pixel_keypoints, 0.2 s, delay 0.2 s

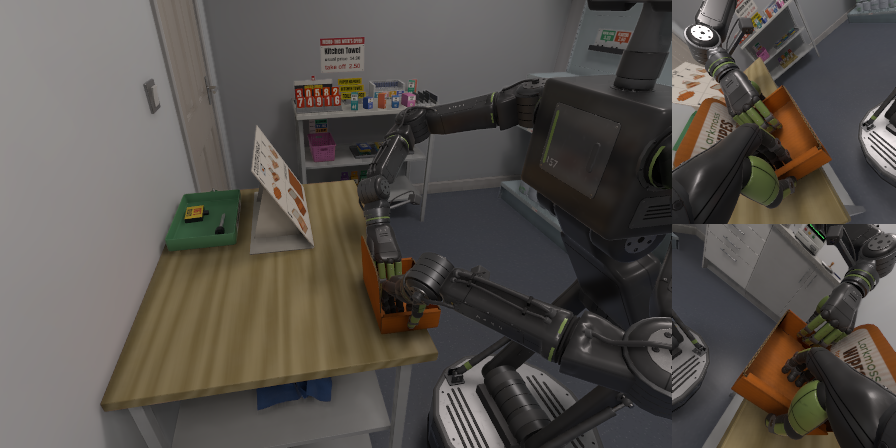R 131 136 921, 3 87 50, 16 49 -86, 59, tips 15 11 124, 20 89 125, 4 81 124, -12 79 121, -28 81 109. L 154 197 788, 2 85 53, 17 51 -84, 10, tips 15 -29 123, 22 -53 124, 4 -54 124, -12 -60 121, -27 -53 109. Base. Camera 1433, -2 -85 -52

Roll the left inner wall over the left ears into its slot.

R554527510548573506556598522t500504500i500496500m500500501r500500500l500500500 L577574494573644502569634492t505461482i497525488m501514494r500503499l501504499 B500500500
